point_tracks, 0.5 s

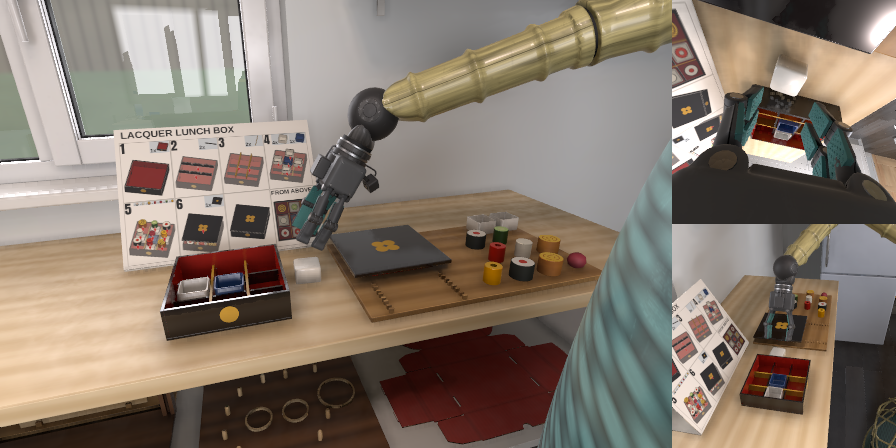R -48 11 687, -48 85 21, 21 35 -91, 62. Base. Camera 356, -3 -93 -36
0: (340.7, 171.0, 0.662)
1: (305.8, 221.0, 0.725)
2: (312.6, 237.4, 0.650)
base: (0.000, 0.000, 0.000)

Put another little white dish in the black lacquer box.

0: (353.7, 191.0, 0.682)
1: (307.3, 230.8, 0.735)
2: (313.2, 247.9, 0.660)
